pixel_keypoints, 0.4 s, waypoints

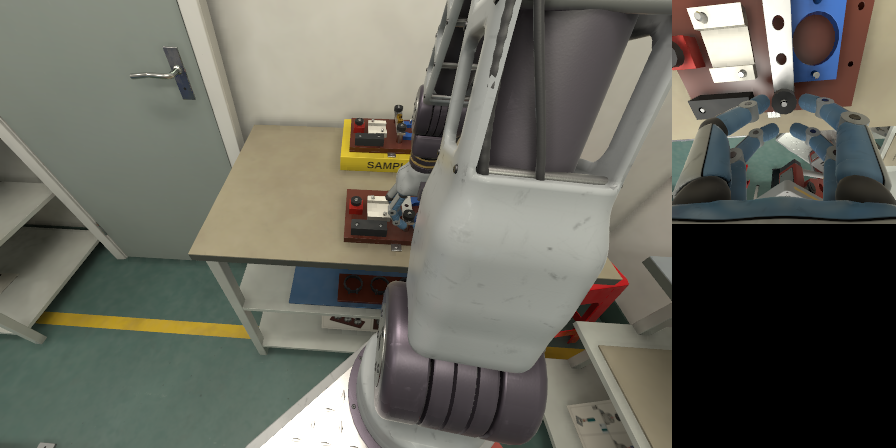R 165 -12 645, 0 66 75, 99 9 -8, 31, tips 19 -23 146, 18 24 146, -18 14 144, -18 -14 144. Base. Camera 543, 0 -67 -74

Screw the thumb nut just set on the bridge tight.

R592425508575496485585480527t500500500i500498500m500508503r500493503 B500500500
